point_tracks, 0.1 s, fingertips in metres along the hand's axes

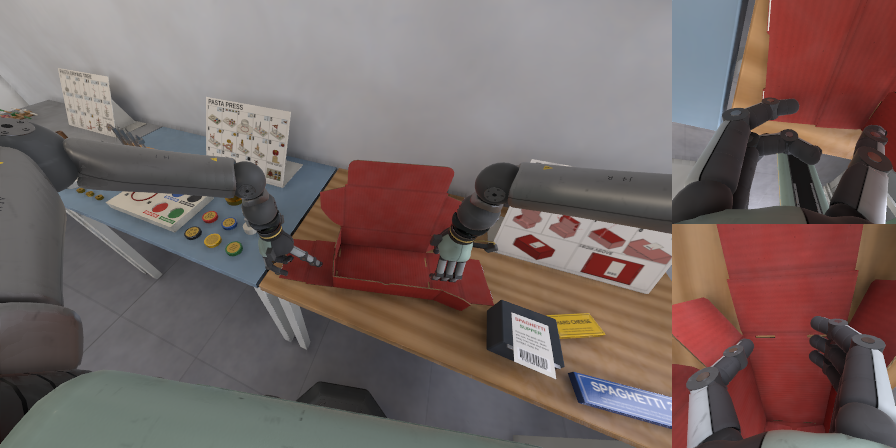R 302 115 658, 2 60 80, -12 79 -60, 66, tips 0 -46 145, 23 38 147, 0 38 147, -23 38 147. L -148 126 678, 11 70 70, 99 -4 -12, 59, tips 0 99 130, 23 6 137, 0 22 97, -23 1 140. Base. Camera 628, 0 -67 -75
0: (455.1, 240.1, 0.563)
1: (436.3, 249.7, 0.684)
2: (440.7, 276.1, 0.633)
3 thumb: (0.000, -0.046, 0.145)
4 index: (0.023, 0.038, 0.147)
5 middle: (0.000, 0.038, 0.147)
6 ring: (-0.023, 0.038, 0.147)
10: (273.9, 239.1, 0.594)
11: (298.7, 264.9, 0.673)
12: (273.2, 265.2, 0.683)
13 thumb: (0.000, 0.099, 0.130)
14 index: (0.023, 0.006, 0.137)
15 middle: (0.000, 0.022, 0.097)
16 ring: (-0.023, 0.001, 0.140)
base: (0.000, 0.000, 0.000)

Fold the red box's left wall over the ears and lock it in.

0: (434.1, 239.6, 0.568)
1: (419.0, 248.6, 0.688)
2: (421.2, 271.9, 0.646)
3 thumb: (0.000, -0.038, 0.145)
4 index: (0.023, 0.034, 0.147)
5 middle: (0.000, 0.034, 0.147)
6 ring: (-0.023, 0.034, 0.147)
10: (271.4, 229.2, 0.626)
11: (296.3, 256.8, 0.697)
12: (273.3, 255.1, 0.717)
13 thumb: (0.000, 0.098, 0.131)
